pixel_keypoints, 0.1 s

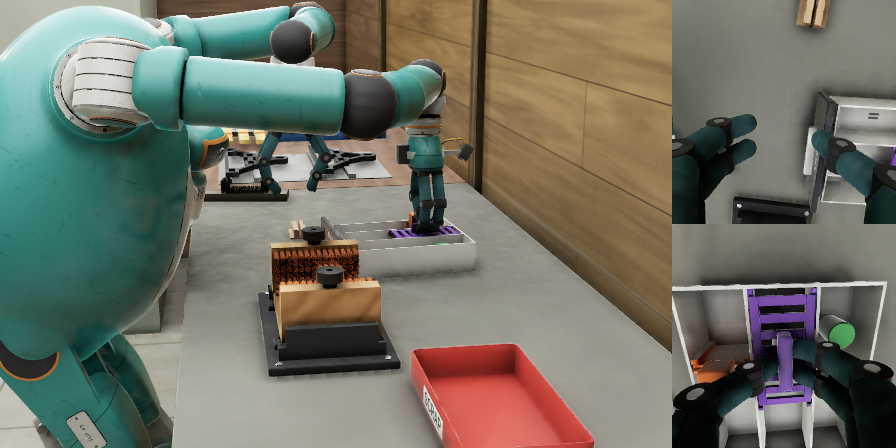R 149 -2 1584, 3 98 18, 23 17 -96, 9, tips 0 -12 144, 12 14 146, -12 14 147. L -72 -68 1591, -1 97 26, 98 -5 21, 44, tips 0 31 145, 12 -30 147, -12 -30 147. Base. Camera 473, -1 -97 -26

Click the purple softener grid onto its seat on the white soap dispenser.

R586379497583483499590488496t500499500i500502500m500502500 L456332500476437500437439500t500500500i500500501m500501500 B500500500
